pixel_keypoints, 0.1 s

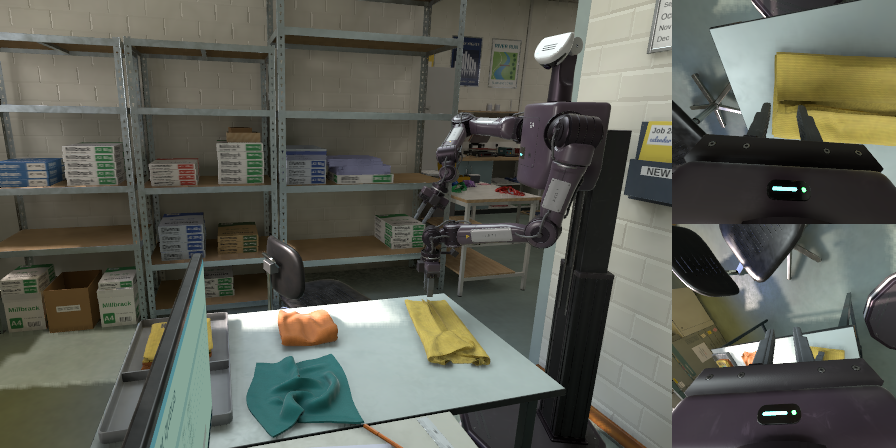R 340 -21 1707, -48 84 25, 87 49 5, 26. L 337 245 1552, -1 97 24, 3 24 -97, 38. Base. Camera 662, 2 -97 -24

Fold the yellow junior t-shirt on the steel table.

R599452500578486500588495500 L593554503592605502589597502 B500500500
